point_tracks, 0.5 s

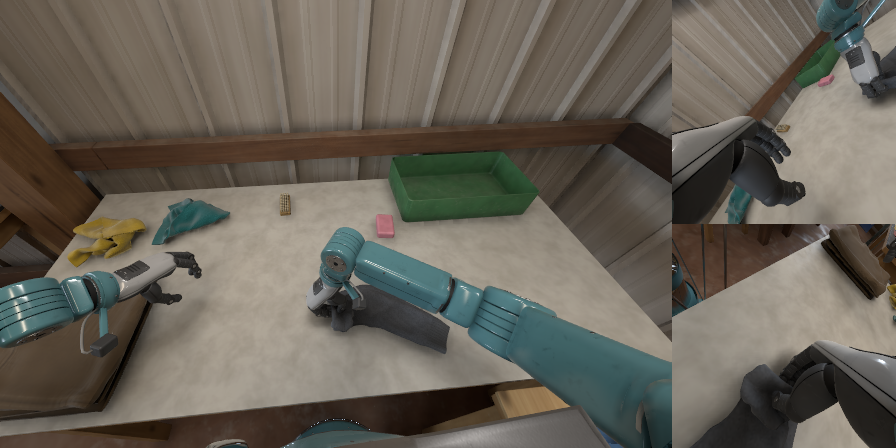R 2 209 632, 42 58 70, -90 33 26, 7, tips 16 40 121, 20 60 123, 4 62 123. L -316 128 545, 12 48 87, -45 81 -38, 41, tips 15 -19 125, 21 -74 125, 4 -74 125. Base. Head -8 48. Camera 633, 0 -67 -74
0: (312.2, 288.9, 0.549)
1: (340.8, 307.7, 0.629)
2: (330.9, 310.4, 0.636)
3: (0.016, 0.040, 0.121)
4: (0.020, 0.060, 0.123)
5: (0.004, 0.062, 0.123)
10: (140.2, 264.5, 0.440)
11: (174.4, 297.1, 0.533)
12: (193.7, 271.1, 0.556)
13: (0.015, -0.019, 0.125)
14: (0.021, -0.074, 0.125)
15: (0.004, -0.074, 0.125)
base: (0.000, 0.000, 0.000)
head: (-0.140, 0.837)

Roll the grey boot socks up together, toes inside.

0: (313.5, 289.3, 0.550)
1: (340.7, 308.3, 0.631)
2: (333.2, 310.3, 0.636)
3: (0.019, 0.063, 0.110)
4: (0.020, 0.041, 0.117)
5: (0.005, 0.051, 0.120)
10: (140.1, 264.5, 0.440)
11: (174.4, 297.0, 0.533)
12: (193.6, 271.2, 0.556)
14: (0.022, -0.074, 0.125)
head: (-0.142, 0.837)
